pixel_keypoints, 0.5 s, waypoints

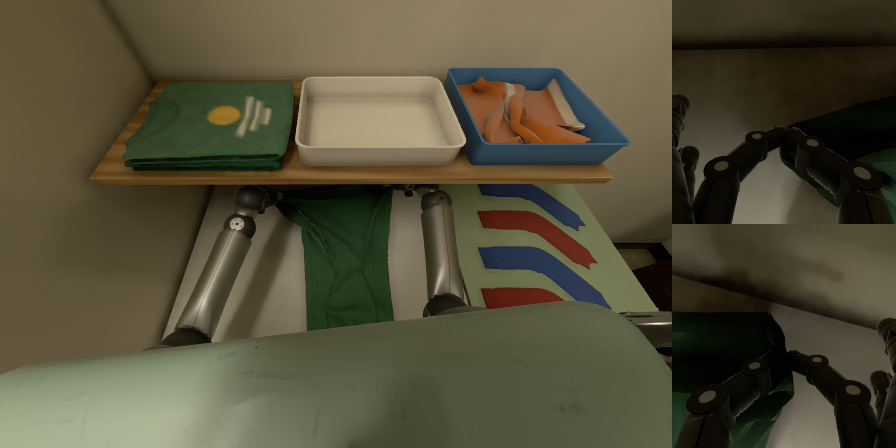R 205 -164 863, -14 -17 97, 94 -33 8, 0, tips 0 -9 146, 23 77 145, 0 7 148, -23 78 145. L -234 -107 830, -6 -19 98, 99 8 8, 0, tips 0 7 144, 23 -78 145, 0 -4 148, -23 -78 146. Base. Head -6 59. Camera 1511, 0 -52 -86

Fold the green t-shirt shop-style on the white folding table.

R568435518552437516557434516t500534476i500501500m500452459r500501500 L426459520439456518430455517t500486494i500500499m500527484r500501500 B500500500
